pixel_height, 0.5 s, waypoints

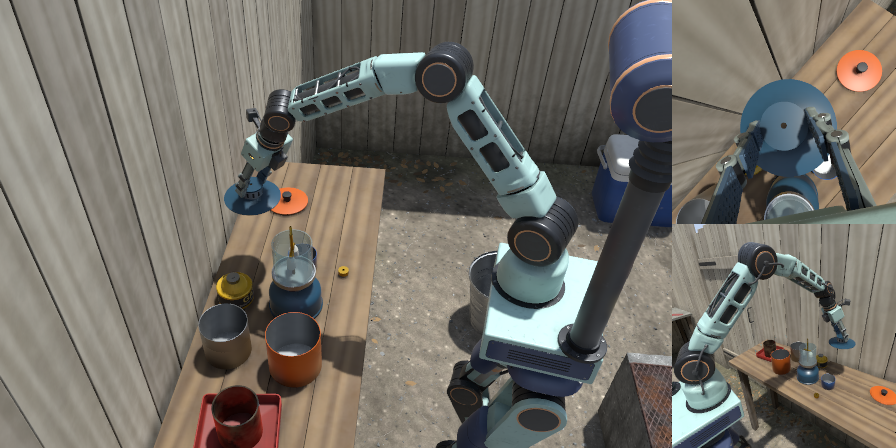R -208 964 1210, -33 90 29, 66 0 75, 56. Base. Camera 1236, 0 67 74, 100 1 0

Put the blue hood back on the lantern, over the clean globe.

R268177346499491500494 B500500500
